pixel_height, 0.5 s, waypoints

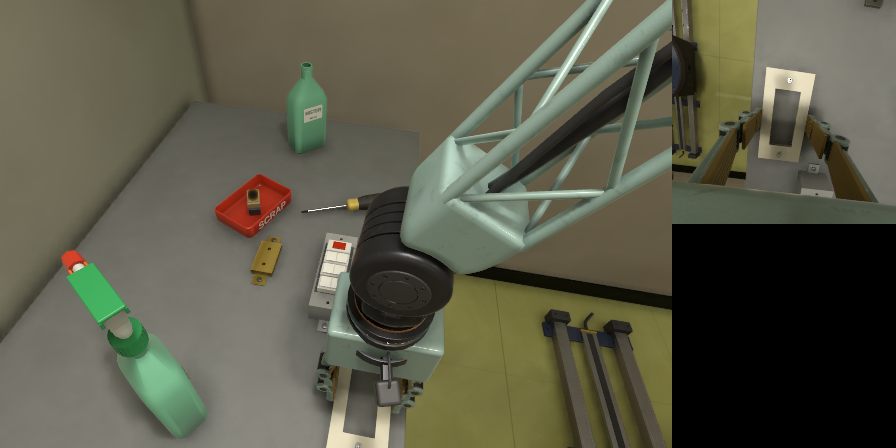R 74 604 214, 0 100 0, -99 0 17, 85. Base. Camera 631, 4 74 67, 100 -5 0

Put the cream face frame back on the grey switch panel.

R414345089500500499495 B500500500
